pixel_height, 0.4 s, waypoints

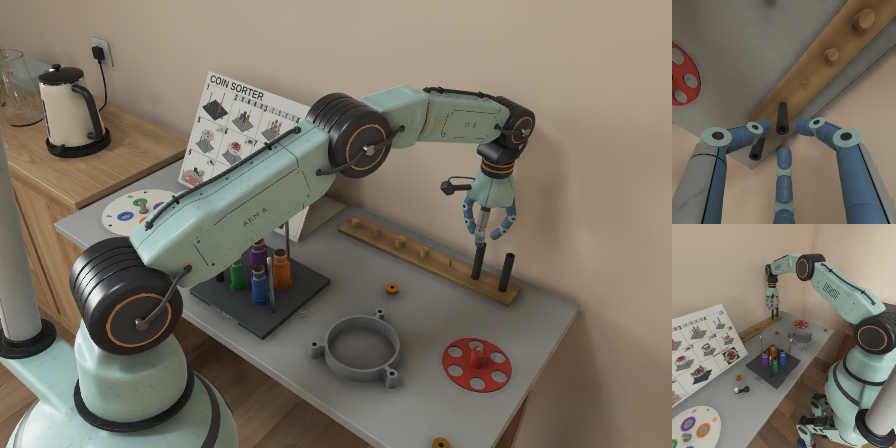R 308 720 947, -1 100 0, 42 0 91, 33, tips 0 -25 146, 21 12 147, -21 12 146. Base. Camera 847, 1 59 80, 100 -1 0

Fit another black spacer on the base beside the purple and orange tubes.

R481245095500500500486t500507500i493496500m507496500 B500500500
